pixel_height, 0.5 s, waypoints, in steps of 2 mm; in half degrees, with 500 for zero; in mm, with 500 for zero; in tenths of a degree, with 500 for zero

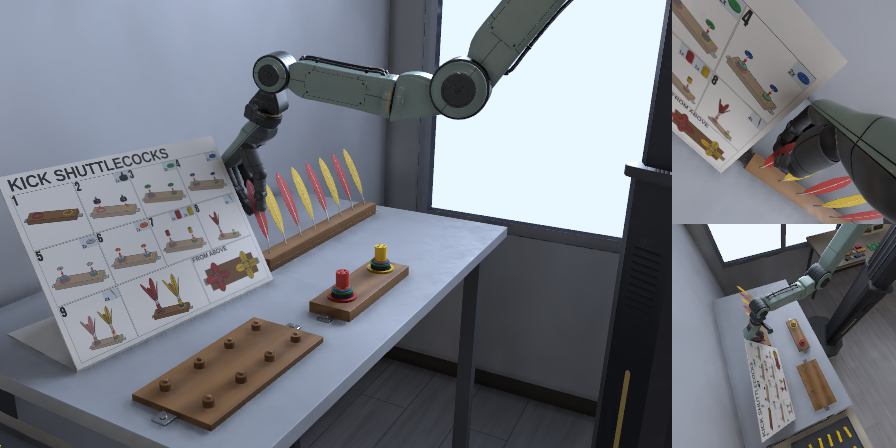R -157 376 1266, 29 95 -13, -84 32 44, 0, tips 19 46 149, 30 65 150, 8 63 150, -13 49 75. Base. Camera 1344, 0 31 95, 100 -1 0

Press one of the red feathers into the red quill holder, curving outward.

R255206481500500500500t500505499i500498500m500497499r500500500 B500500500
